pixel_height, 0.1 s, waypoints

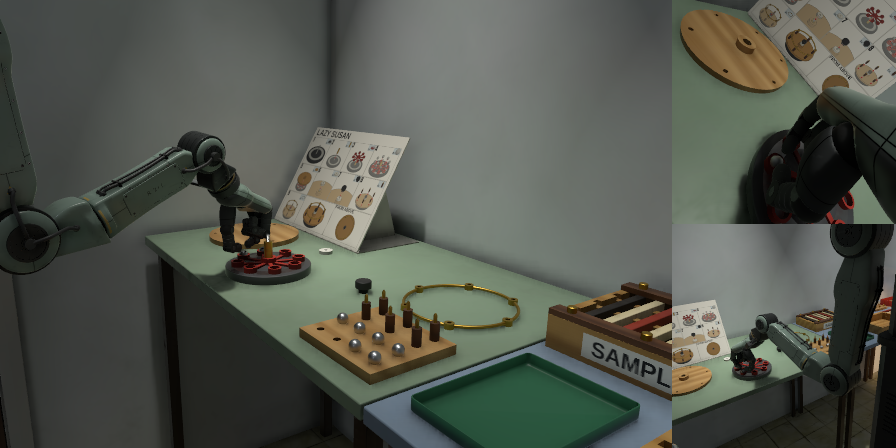R -193 343 1184, 2 100 3, 56 -3 83, 8, tips 22 36 129, 24 71 130, 8 54 76, -14 51 67. Base. Camera 380, 0 23 97, 100 -1 0

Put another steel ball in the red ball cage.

R243233077500500500512t500491500i498512500m500498510r500499507 B500500500
